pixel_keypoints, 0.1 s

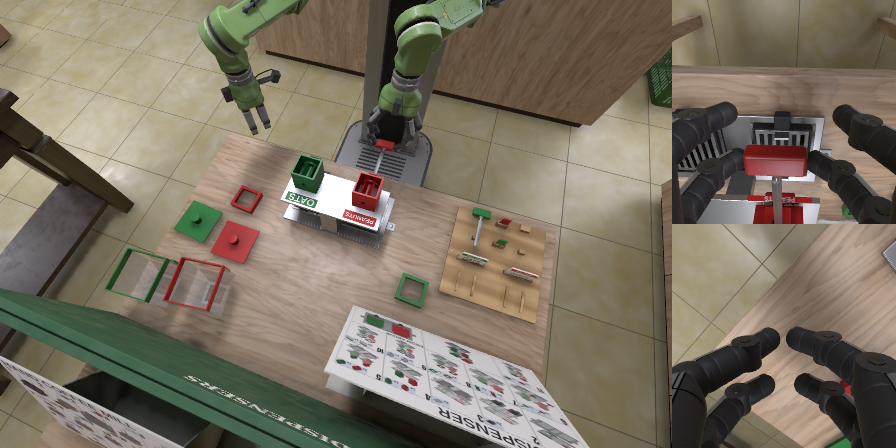R -211 -273 853, 4 41 91, 43 82 -39, 3, tips 18 -10 147, 18 10 147, -18 15 147, -18 -15 147. L 136 -215 797, -7 57 82, 93 33 -15, 63, tips 18 40 147, 18 -39 147, -18 -34 148, -18 23 146. Base. Camera 1575, -4 -40 -91

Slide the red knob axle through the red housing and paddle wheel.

R408296500420342502424355498m500501500r500499499 L564311499569381499535366500t500500500i500500500m500510499r500489497 B500500500
